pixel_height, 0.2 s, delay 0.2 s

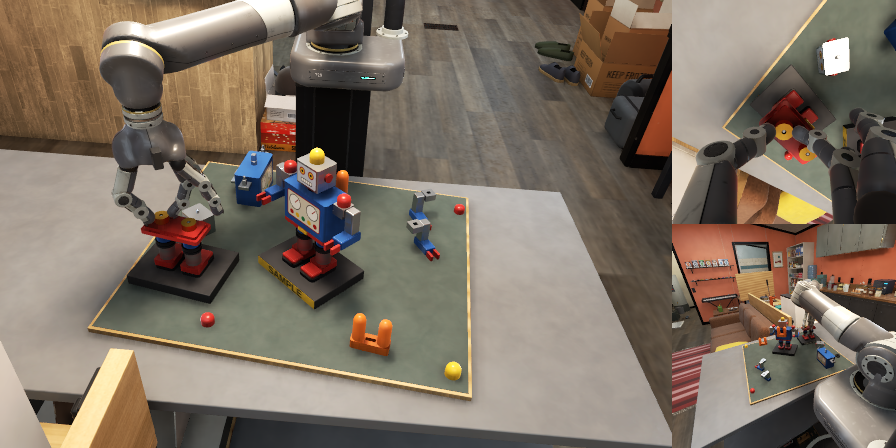R -285 591 799, 0 100 0, 88 0 48, 21, tips 0 -23 176, 30 94 176, 0 21 178, -30 94 176. Base. Camera 752, 3 60 80, 100 -5 0

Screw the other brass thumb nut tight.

R159208163500469500510t500495500i500507497m500505500r500507497 B500500500
